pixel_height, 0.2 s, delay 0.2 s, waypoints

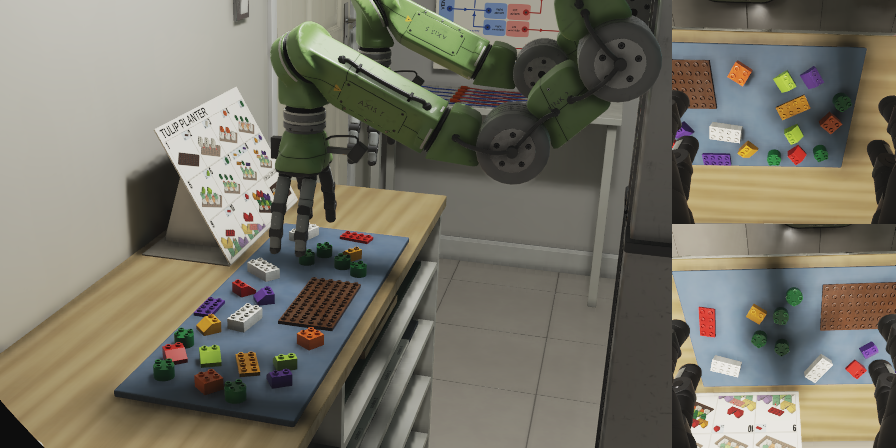R 73 464 1690, 0 100 0, -28 0 -96, 126, tips 18 -74 147, 18 74 147, -18 74 147, -18 -74 147. L -39 483 1307, 0 100 -1, -28 -1 -96, 126, tips 18 74 147, 18 -74 147, -18 -74 147, -18 74 147. Base. Camera 724, 0 34 94, 100 -1 0

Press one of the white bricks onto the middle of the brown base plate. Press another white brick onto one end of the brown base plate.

R371150253 L303232233500499500500 B500499500
